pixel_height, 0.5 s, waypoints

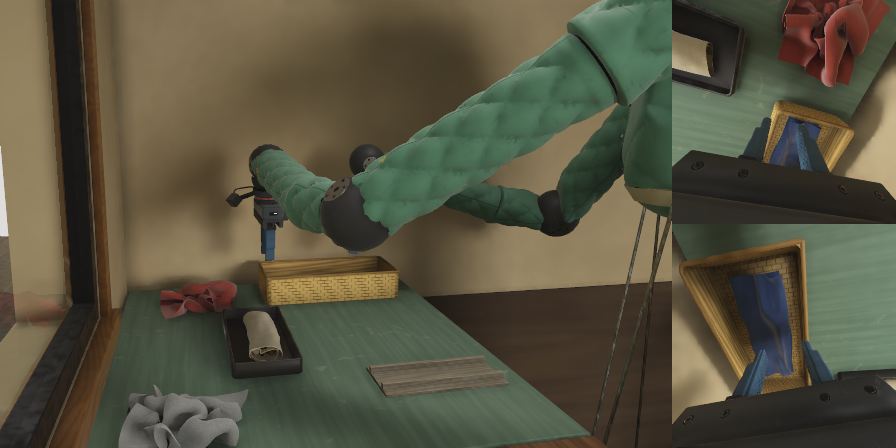R 36 334 1533, -19 98 4, 30 9 -95, 48. L -157 334 1456, -3 99 10, -31 -10 95, 36. Base. Camera 467, 0 18 98, 100 -1 0

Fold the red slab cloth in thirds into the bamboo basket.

R349244132 L267251132 B527474551
